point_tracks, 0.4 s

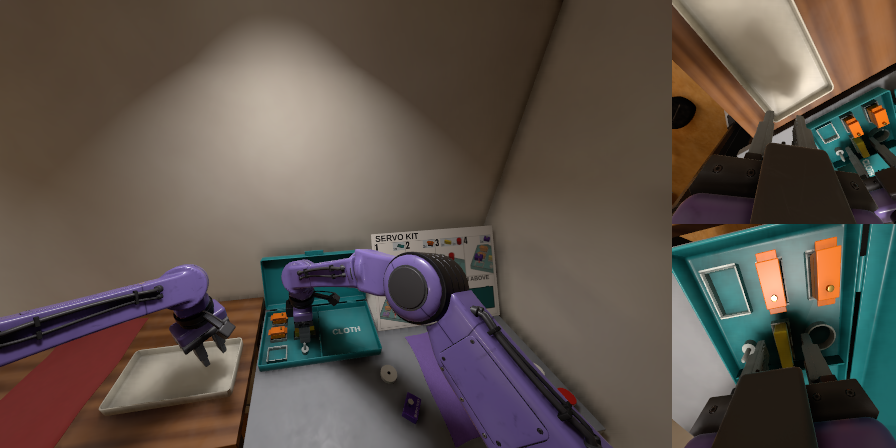R -93 316 669, -1 88 47, -15 -47 87, 48. L -290 301 526, 0 88 47, 60 -38 71, 29. Base. Camera 1426, 0 -88 -47
0: (301.6, 299.9, 0.613)
1: (304.2, 339.2, 0.640)
2: (303.7, 319.2, 0.699)
10: (196.9, 316.4, 0.470)
11: (221.7, 343.3, 0.544)
12: (201.1, 359.8, 0.509)
base: (0.000, 0.000, 0.000)

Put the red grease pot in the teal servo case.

0: (319.8, 288.5, 0.573)
1: (320.6, 330.9, 0.600)
2: (320.6, 310.3, 0.660)
10: (196.8, 316.5, 0.469)
11: (221.6, 343.5, 0.544)
12: (201.0, 360.0, 0.509)
